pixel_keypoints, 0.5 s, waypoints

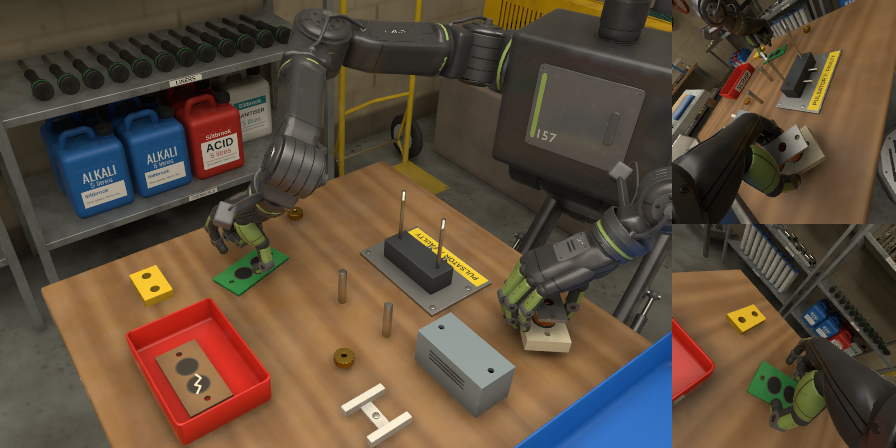R -143 55 914, 0 81 59, -78 -37 51, 38, tips 15 10 113, 15 83 115, 6 44 74, -10 40 66, -21 39 60. L 274 116 825, 0 80 60, 100 4 -7, 50, tips 15 -13 125, 20 -78 125, 4 -78 125, -12 -78 122, -28 -74 109. Base. Camera 1416, 0 -80 -60

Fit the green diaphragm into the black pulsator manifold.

R399481513421590511393564513t500500501i500500500m500500500r500500500l500500500 L720521498723627499680624498t500470494i499517496m500509498r500504499l500500500 B500500501
